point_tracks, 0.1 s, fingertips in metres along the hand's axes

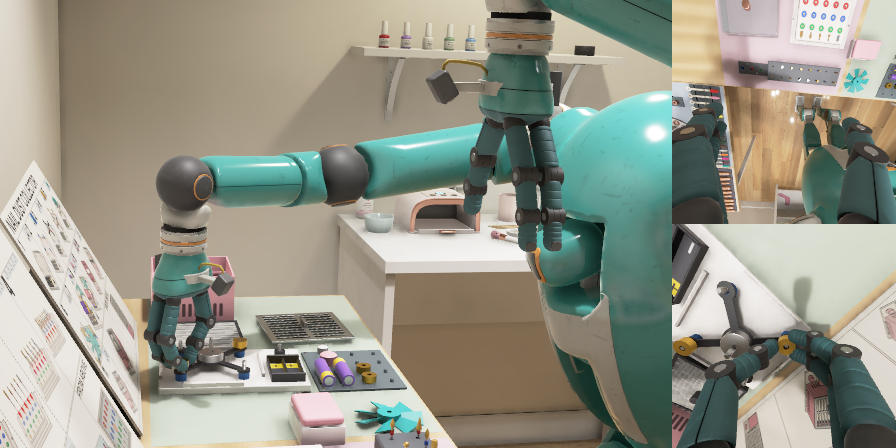R -204 176 1234, -5 97 22, -56 16 -81, 9, tips 0 -14 145, 12 12 146, -12 13 146. L 154 -8 851, -4 98 21, -25 -22 94, 126, tips 0 75 145, 12 -74 147, -12 -74 147. Base. Camera 481, 4 -98 -21
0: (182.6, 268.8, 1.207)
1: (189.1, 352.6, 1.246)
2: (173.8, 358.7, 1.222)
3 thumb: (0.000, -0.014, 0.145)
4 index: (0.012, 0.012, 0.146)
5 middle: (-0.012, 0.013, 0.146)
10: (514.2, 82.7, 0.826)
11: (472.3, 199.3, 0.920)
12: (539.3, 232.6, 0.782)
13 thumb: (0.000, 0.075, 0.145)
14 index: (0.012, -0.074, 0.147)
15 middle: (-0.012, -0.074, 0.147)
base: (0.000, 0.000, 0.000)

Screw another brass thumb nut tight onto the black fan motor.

0: (183.2, 268.9, 1.207)
1: (189.2, 355.0, 1.237)
2: (174.9, 357.0, 1.228)
3 thumb: (0.000, -0.002, 0.140)
4 index: (0.012, 0.003, 0.142)
5 middle: (-0.012, 0.005, 0.143)
10: (514.2, 82.9, 0.825)
11: (472.3, 199.5, 0.920)
12: (539.3, 232.9, 0.782)
